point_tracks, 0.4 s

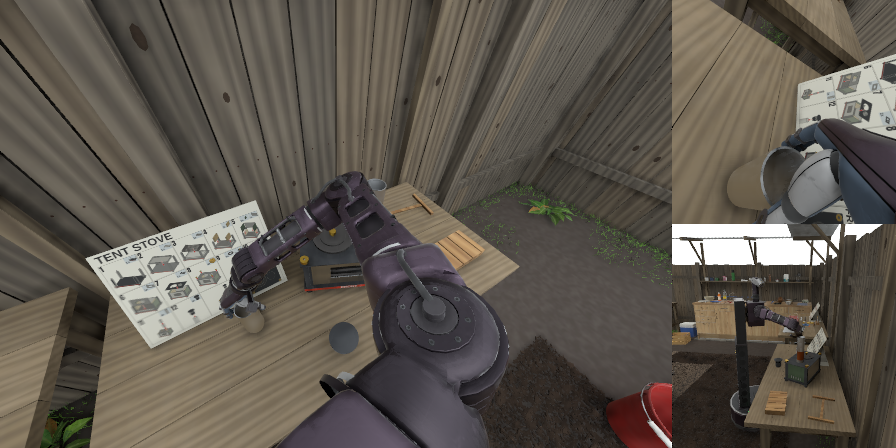R -246 236 614, 19 66 72, -97 22 6, 79, tips 13 -6 105, 19 85 105, 6 85 105, -8 34 56, -17 33 50. Base. Head -52 46. Camera 1434, 0 -69 -72
0: (220.5, 289.6, 0.527)
1: (262.2, 305.8, 0.611)
2: (228.0, 312.7, 0.616)
3: (0.013, -0.006, 0.105)
4: (0.019, 0.085, 0.105)
5: (0.006, 0.085, 0.105)
6: (-0.008, 0.034, 0.056)
7: (-0.017, 0.033, 0.050)
base: (0.000, 0.000, 0.000)
head: (-0.907, 0.801)

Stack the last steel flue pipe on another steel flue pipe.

0: (220.7, 289.8, 0.526)
1: (260.2, 306.5, 0.610)
2: (230.5, 312.5, 0.615)
3: (0.013, 0.002, 0.105)
4: (0.019, 0.076, 0.105)
5: (0.006, 0.076, 0.105)
